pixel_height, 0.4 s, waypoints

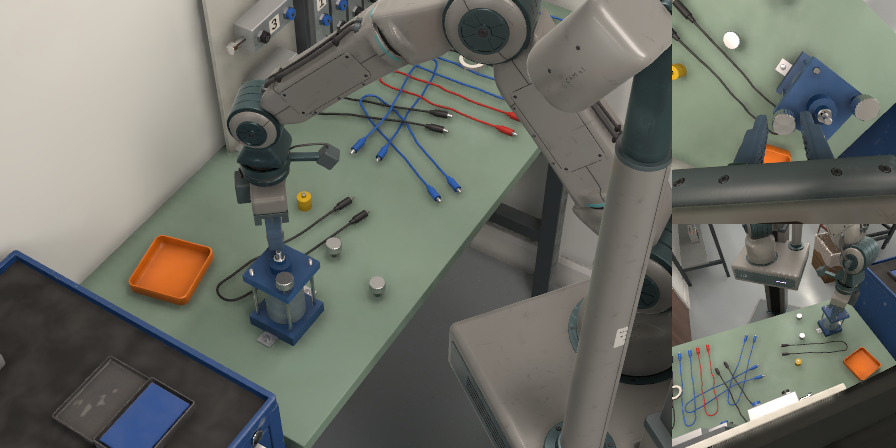R -145 1188 1075, 0 100 -1, 10 -1 -100, 34. Base. Camera 1336, -4 74 67, 100 5 0

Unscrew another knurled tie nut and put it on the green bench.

R274230148500437500466 B500500500
